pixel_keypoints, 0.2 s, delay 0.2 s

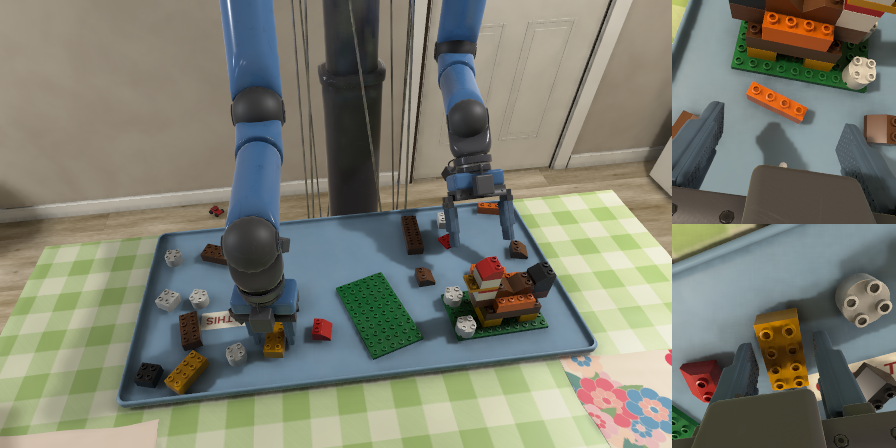R -104 186 742, 4 72 70, -100 0 6, 47. L 275 25 830, 13 99 2, -99 13 -8, 94. Base. Camera 674, -4 -72 -69

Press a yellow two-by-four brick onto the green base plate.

R428601506447665506431665503 L636424500 B500500500
